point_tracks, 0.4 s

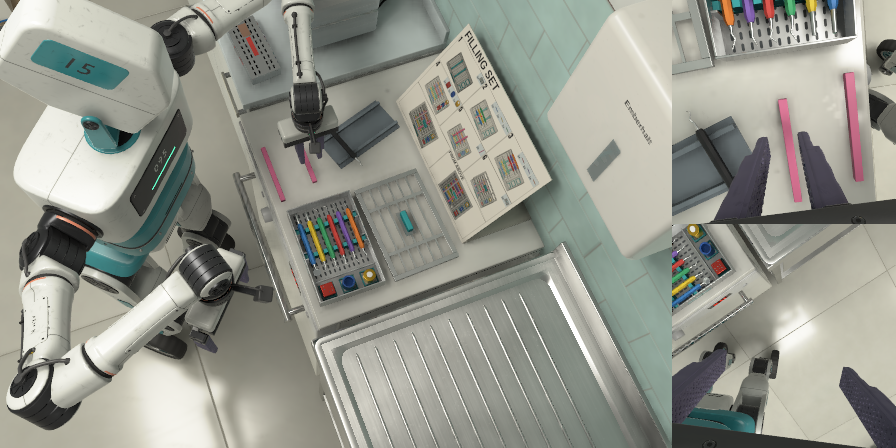R -199 159 1251, -3 35 94, -36 87 -34, 128. L -63 -167 1673, -1 36 93, -94 32 -13, 32. Base. Camera 1576, 3 -35 -93
0: (216.9, 293.6, 1.139)
1: (241.9, 274.2, 1.276)
2: (208.1, 348.6, 1.226)
10: (307.5, 130.0, 1.561)
11: (298.8, 157.4, 1.670)
12: (319.1, 150.7, 1.677)
base: (0.000, 0.000, 0.000)

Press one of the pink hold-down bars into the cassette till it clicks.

0: (216.8, 293.5, 1.139)
1: (241.9, 274.1, 1.276)
2: (208.0, 348.6, 1.226)
10: (303.1, 121.8, 1.585)
11: (293.6, 149.1, 1.693)
12: (313.7, 142.8, 1.701)
base: (0.000, 0.000, -0.001)
